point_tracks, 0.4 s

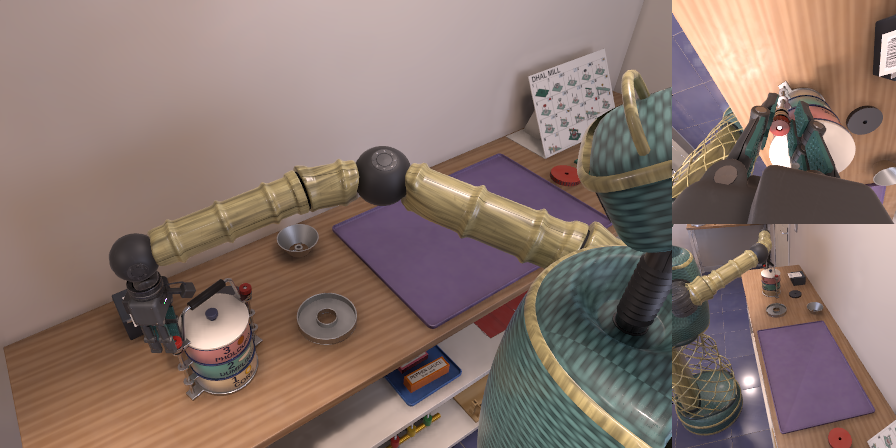R -354 237 1096, 3 77 64, 3 -64 77, 25. Base. Camera 1087, -3 -76 -65
0: (149.7, 298.3, 1.019)
1: (161.1, 346.5, 1.079)
2: (167.2, 329.0, 1.113)
base: (0.000, 0.000, 0.000)

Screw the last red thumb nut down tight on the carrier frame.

0: (148.9, 299.0, 1.017)
1: (161.0, 349.5, 1.073)
2: (166.0, 327.2, 1.116)
